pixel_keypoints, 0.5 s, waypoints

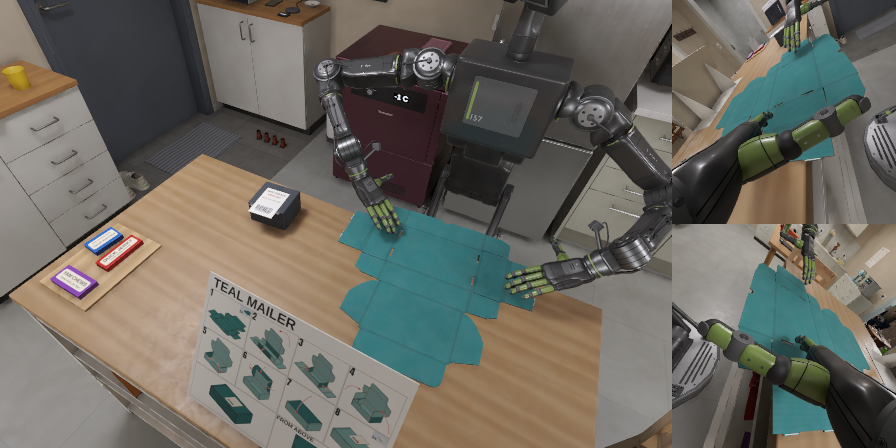R 112 -31 1205, -4 69 72, 67 55 -50, 96, tips 123 19 41, 27 143 97, 4 148 109, -18 145 97, -39 125 83. L 545 172 1025, -10 66 74, 99 9 5, 96, tips 123 -19 41, 27 -144 97, 3 -147 108, -17 -143 99, -38 -123 85. Base. Camera 1702, 3 -70 -71

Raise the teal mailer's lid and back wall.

R572436512549468506581491519t500500500i500500501m500506494r500500500l500499501 L745604427726636450690637419t500500500i500500500m501494494r499499499l500499500 B500500500
